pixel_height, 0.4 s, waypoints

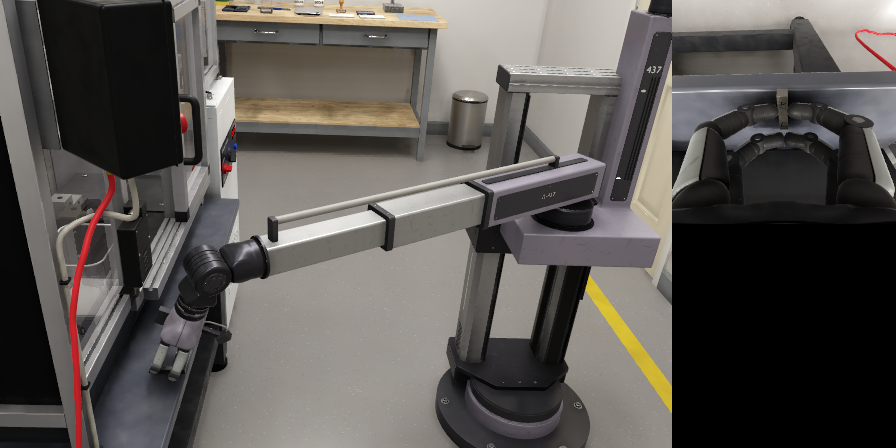R -302 796 929, -39 92 0, 2 0 -100, 8, tips 18 -13 131, 18 11 131, -18 7 131, -18 -7 131. Camera 805, 2 45 89, 100 -4 0

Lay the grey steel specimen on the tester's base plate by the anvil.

R164368009500500500492t500507496i500488494m500492494r500509493
